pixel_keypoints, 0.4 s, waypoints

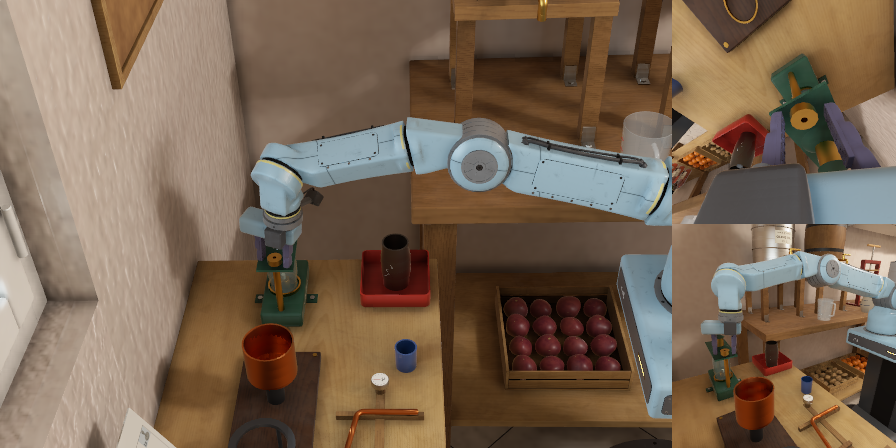R -93 64 1626, -1 79 62, -92 -24 30, 40. Camera 1224, -6 -78 -62

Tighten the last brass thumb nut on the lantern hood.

R447466504463536518433550495
